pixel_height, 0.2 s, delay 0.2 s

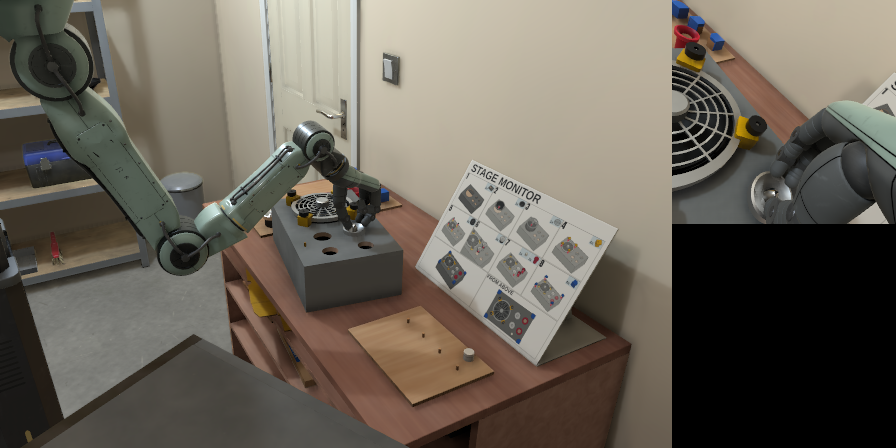R 36 598 1219, 1 100 1, 80 -1 61, 22, tips 20 37 147, 31 78 150, 8 78 150, -13 48 80. Base. Camera 747, -1 45 90, 100 2 0

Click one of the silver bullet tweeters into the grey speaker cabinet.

R354226134499500501517t499487503i500506501m501505501r500500500 B500500500
